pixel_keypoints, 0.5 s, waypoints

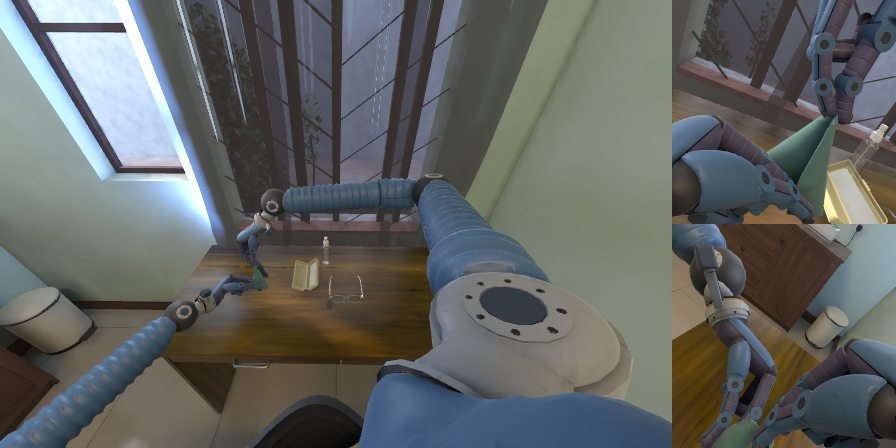R -282 135 781, 4 91 41, -100 5 -2, 0, tips 16 33 144, 15 46 143, 7 37 67, -9 35 58. L -282 227 807, 89 14 43, 28 56 -78, 0, tips 16 -35 144, 15 -48 144, 6 -37 77, -9 -36 57. Camera 766, 0 -81 -59

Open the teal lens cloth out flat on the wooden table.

R415507529424554517415553520t500519498i503483492m501500500r500500500 L380583495415595499415585510t500481497i503519490m500500497r500500500
